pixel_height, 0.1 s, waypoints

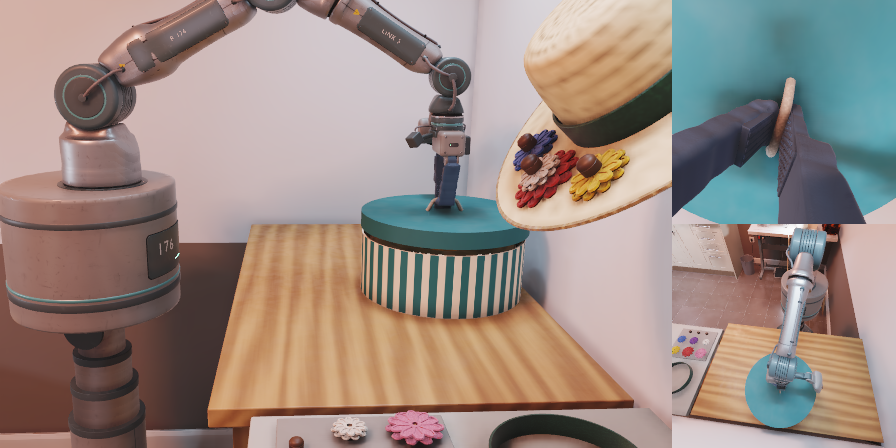R 220 284 1282, 1 100 0, -7 0 100, 7. Base. Camera 467, 0 25 97, 100 -1 0

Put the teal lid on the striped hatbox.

R442214157500500501493 B500500500
